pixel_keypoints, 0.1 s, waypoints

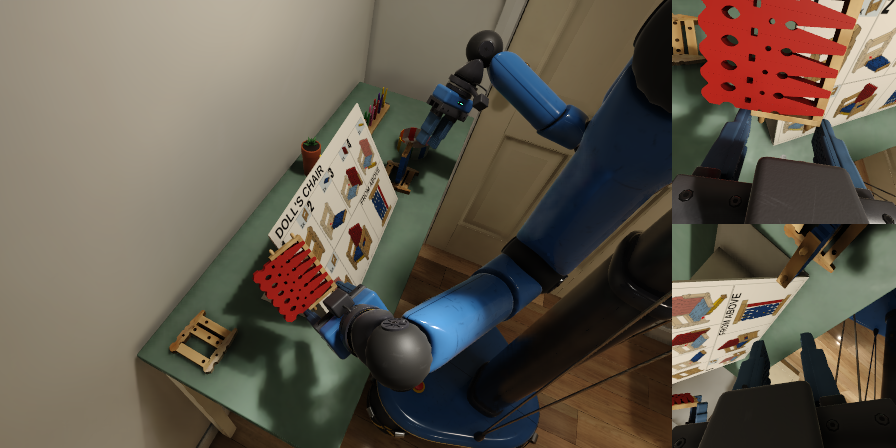R 223 -203 924, -44 78 44, 79 10 60, 32. L -14 133 640, -38 -7 92, 74 -61 26, 60. Base. Camera 784, 6 -61 -79

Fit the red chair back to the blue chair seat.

R643306486608367442610376464 L521586523518539517479545523 B500500500
